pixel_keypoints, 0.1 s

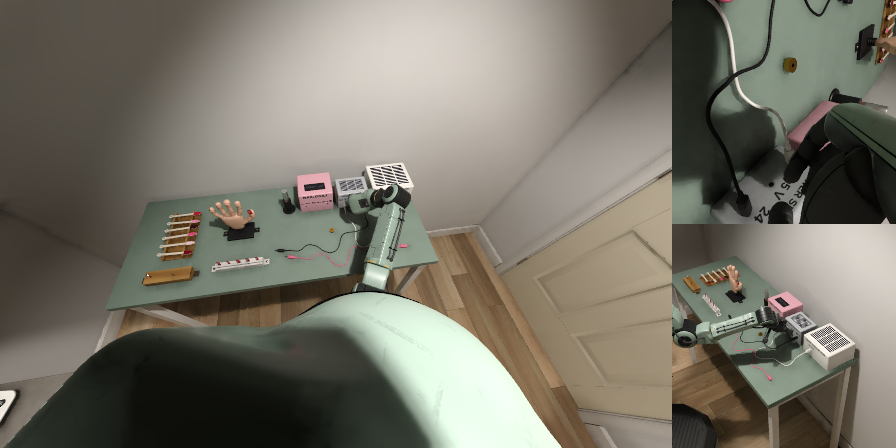R 110 -100 965, 10 -31 95, -93 31 20, 11, tips 22 35 129, 23 78 130, 8 52 89, -13 48 80. Base. Head 25 56. Camera 834, 0 -56 -83

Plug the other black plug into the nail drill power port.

R522472485528461486518465488t500497500i500502500m500500500r500500500 E500500
